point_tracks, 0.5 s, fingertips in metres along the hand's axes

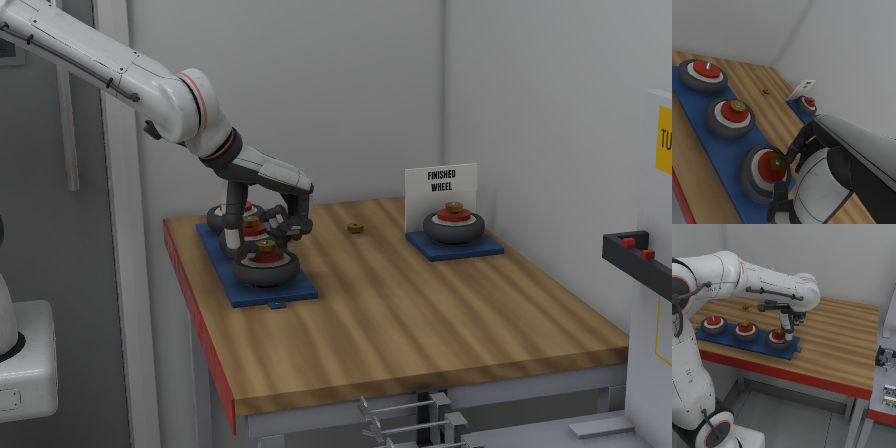R -100 46 1623, 6 94 33, 77 -25 59, 17, tips 24 40 155, 24 95 158, 9 61 105, -14 57 94, -31 55 84. Base. Camera 590, -2 -95 -30
0: (261.5, 177.1, 1.584)
1: (258.0, 257.1, 1.612)
2: (277.8, 250.5, 1.634)
3 thumb: (0.024, 0.040, 0.155)
4 index: (0.024, 0.095, 0.158)
5 middle: (0.009, 0.061, 0.105)
6 ring: (-0.014, 0.057, 0.094)
7 little: (-0.031, 0.055, 0.084)
base: (0.000, 0.000, 0.000)

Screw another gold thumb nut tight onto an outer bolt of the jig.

0: (256.5, 171.4, 1.620)
1: (253.5, 249.5, 1.648)
2: (272.1, 243.5, 1.669)
3 thumb: (0.024, 0.041, 0.155)
4 index: (0.024, 0.093, 0.156)
5 middle: (0.008, 0.062, 0.105)
6 ring: (-0.014, 0.057, 0.093)
7 little: (-0.031, 0.056, 0.084)
base: (0.000, 0.000, -0.001)
